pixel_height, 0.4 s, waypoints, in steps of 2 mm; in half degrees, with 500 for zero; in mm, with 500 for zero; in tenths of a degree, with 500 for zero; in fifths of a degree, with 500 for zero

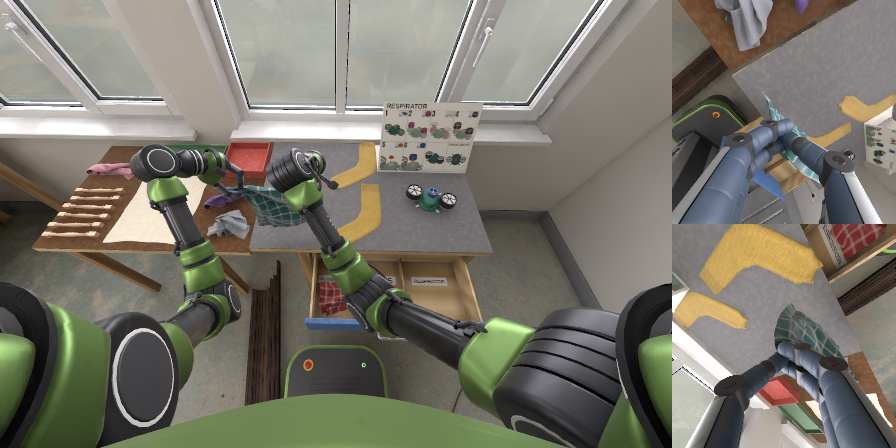R -71 558 494, -5 95 32, -51 25 -82, 0, tips 0 -4 146, 12 2 147, -12 3 148. L -293 558 484, 28 94 18, 53 -30 79, 0, tips 0 2 144, 12 2 146, -12 -1 147. Base. Head 0 57. Camera 1601, 0 84 54, 100 0 0

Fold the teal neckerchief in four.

R312185523500501499501t500527483i500478488m500477487 L238187523500499500501t500478486i500518489m500521487 B500499500
